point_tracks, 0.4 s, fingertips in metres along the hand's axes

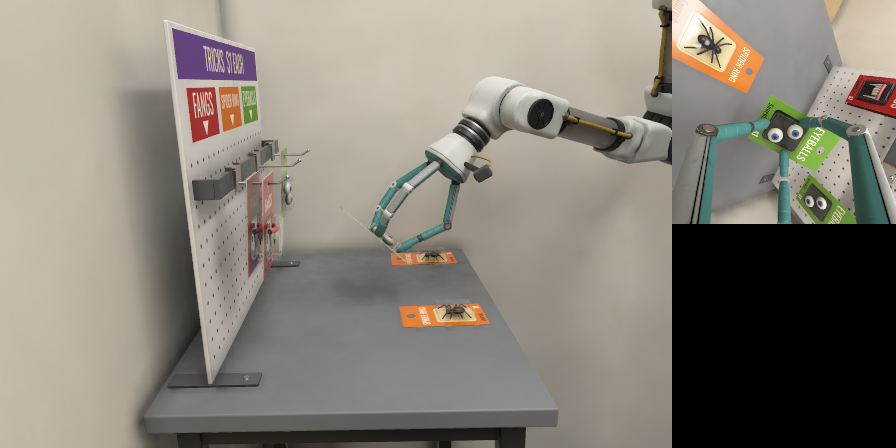R 86 18 912, -65 76 3, -76 -64 -11, 53, tips 0 -31 199, 29 17 199, -29 17 199. Base. Camera 1192, -5 -97 -25
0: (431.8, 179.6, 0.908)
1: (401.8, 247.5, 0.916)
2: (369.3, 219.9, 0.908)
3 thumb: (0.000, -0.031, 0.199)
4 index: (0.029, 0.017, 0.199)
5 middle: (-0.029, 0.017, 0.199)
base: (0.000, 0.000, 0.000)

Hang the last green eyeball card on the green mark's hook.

0: (418.4, 180.9, 0.970)
1: (367.1, 226.4, 0.976)
2: (352.1, 198.0, 0.966)
3 thumb: (0.000, -0.026, 0.198)
4 index: (0.020, 0.013, 0.197)
5 middle: (-0.019, 0.013, 0.197)
